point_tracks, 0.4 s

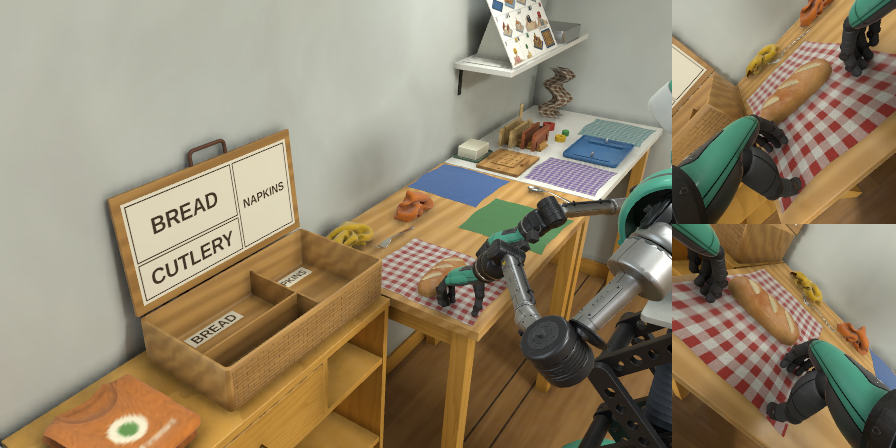R 423 125 1687, -3 89 46, -88 -24 40, 56, tips 15 9 124, 21 80 125, 4 80 125, -12 81 122, -27 81 109. L 306 196 1552, -1 88 48, 68 35 -64, 54, tips 15 -10 124, 21 -79 125, 4 -80 125, -12 -80 122, -27 -81 109. Base. Camera 1712, 0 -89 -46
0: (502.4, 230.3, 1.631)
1: (509.8, 274.3, 1.672)
2: (481.5, 266.5, 1.702)
3: (0.015, 0.009, 0.124)
4: (0.021, 0.080, 0.125)
5: (0.004, 0.080, 0.125)
6: (-0.012, 0.081, 0.122)
7: (-0.027, 0.081, 0.109)
10: (466.6, 261.9, 1.495)
11: (473.9, 310.8, 1.529)
12: (449.0, 297.5, 1.576)
13: (0.015, -0.010, 0.124)
14: (0.021, -0.079, 0.125)
15: (0.004, -0.080, 0.125)
16: (-0.012, -0.080, 0.122)
17: (-0.027, -0.081, 0.109)
base: (0.000, 0.000, 0.000)

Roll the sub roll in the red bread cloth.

0: (500.4, 230.8, 1.635)
1: (504.8, 274.0, 1.679)
2: (481.7, 267.4, 1.704)
3: (0.015, 0.015, 0.124)
4: (0.021, 0.072, 0.125)
5: (0.004, 0.072, 0.125)
6: (-0.012, 0.073, 0.122)
7: (-0.027, 0.071, 0.109)
10: (464.8, 262.5, 1.499)
11: (469.6, 309.9, 1.537)
12: (449.2, 298.8, 1.577)
13: (0.015, -0.016, 0.124)
14: (0.021, -0.071, 0.125)
15: (0.004, -0.072, 0.125)
16: (-0.012, -0.072, 0.122)
17: (-0.027, -0.072, 0.109)
